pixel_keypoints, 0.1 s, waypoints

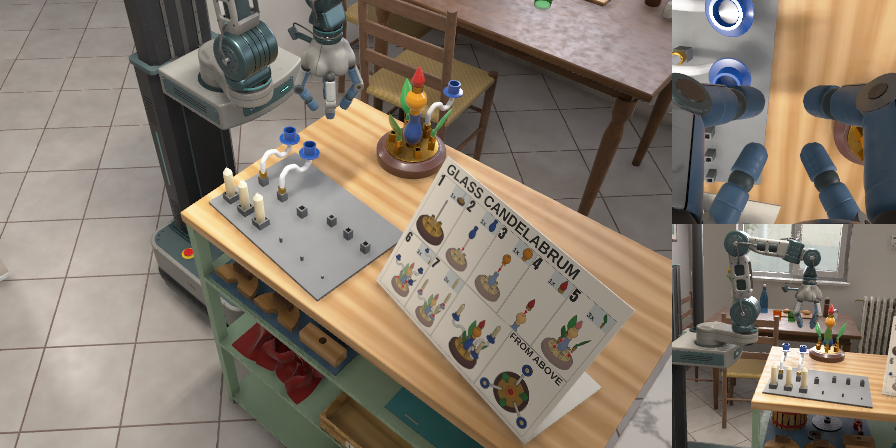R -15 -264 1414, 1 69 73, 100 -6 5, 45, tips 0 -32 157, 33 0 157, 0 32 157, -32 0 157. Base. Camera 1042, 0 -69 -72

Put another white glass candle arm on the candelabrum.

R475270495460342495494341494t500500500i500500500m500500500r500500500 B500500500
